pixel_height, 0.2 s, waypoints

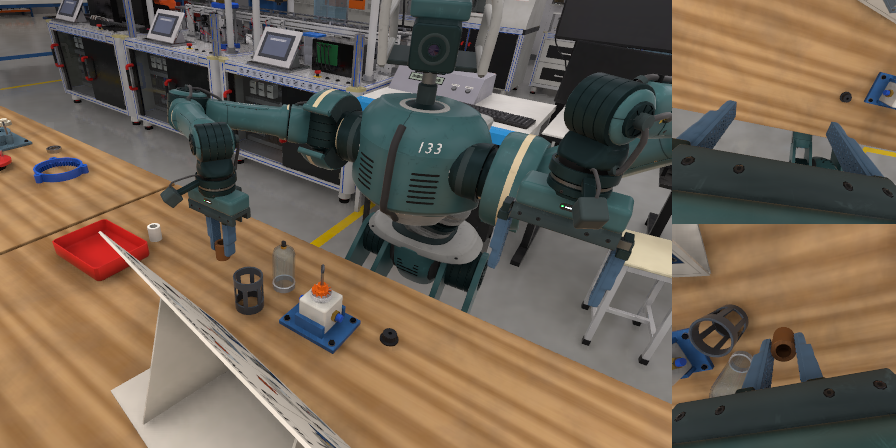R -189 472 677, 0 100 -1, -83 1 55, 26. L 278 316 423, 0 100 0, -83 0 56, 110. Base. Camera 560, 3 52 85, 100 -6 0

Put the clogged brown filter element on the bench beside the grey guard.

R222261049500500500474 L542274244 B500500500
